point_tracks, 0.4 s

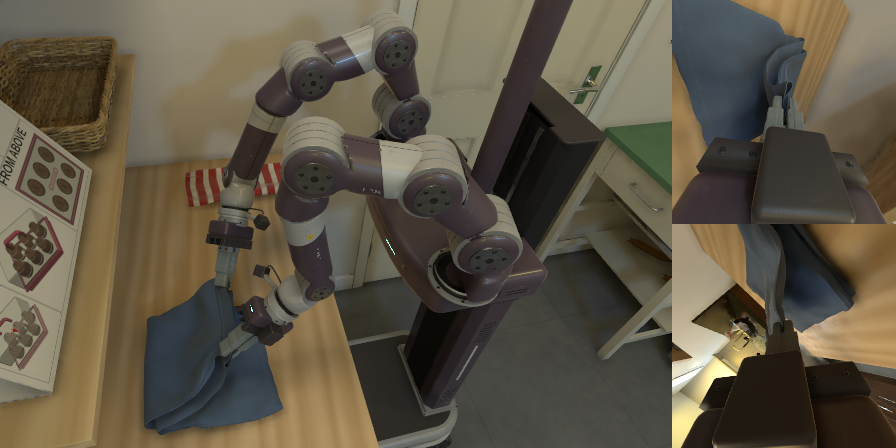R -238 120 954, -14 99 -8, 43 14 89, 3. L -204 238 864, -75 62 23, -56 -40 -72, 9. Base. Camera 1755, 7 -69 -72
0: (231.7, 223.9, 0.964)
1: (218.9, 279.6, 0.944)
2: (226.1, 279.9, 0.965)
10: (273.6, 310.9, 0.836)
11: (223.4, 345.4, 0.854)
12: (234.4, 348.5, 0.875)
base: (0.000, 0.000, 0.000)

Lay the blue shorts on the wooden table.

0: (238.5, 229.8, 0.973)
1: (228.5, 285.4, 0.959)
2: (232.7, 284.7, 0.979)
10: (283.0, 315.8, 0.855)
11: (233.9, 349.3, 0.873)
12: (243.8, 352.1, 0.893)
